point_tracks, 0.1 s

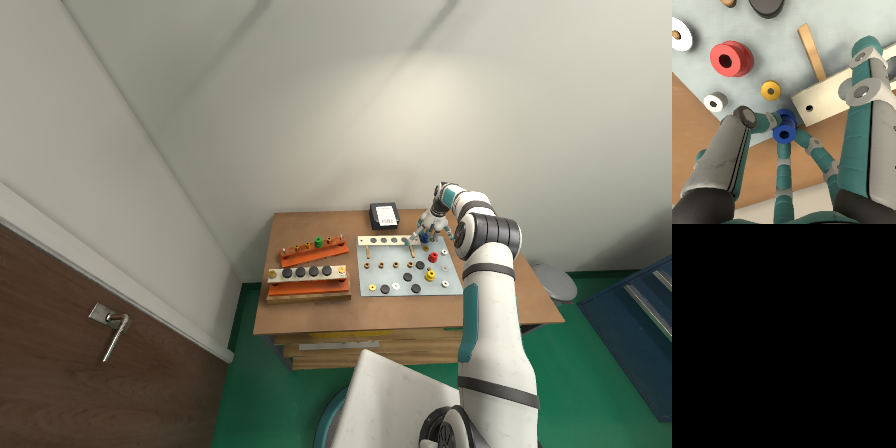R 397 51 1053, 0 65 76, -15 -75 64, 23, tips 0 -19 146, 103 -33 137, 11 16 146, -11 16 146, -102 -33 138. Base. Camera 1738, 0 -65 -76
0: (434.4, 216.2, 0.961)
1: (427.6, 238.4, 1.039)
2: (423.8, 230.8, 1.067)
3: (0.000, -0.019, 0.146)
4: (0.103, -0.033, 0.137)
5: (0.011, 0.016, 0.146)
6: (-0.011, 0.016, 0.146)
7: (-0.102, -0.033, 0.138)
base: (0.000, 0.000, 0.000)

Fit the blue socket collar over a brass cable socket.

0: (432.8, 211.2, 0.936)
1: (425.3, 233.1, 1.019)
2: (422.7, 227.9, 1.037)
3: (0.000, -0.009, 0.141)
4: (0.097, -0.031, 0.141)
5: (0.007, 0.008, 0.142)
6: (-0.006, 0.009, 0.143)
7: (-0.100, -0.033, 0.140)
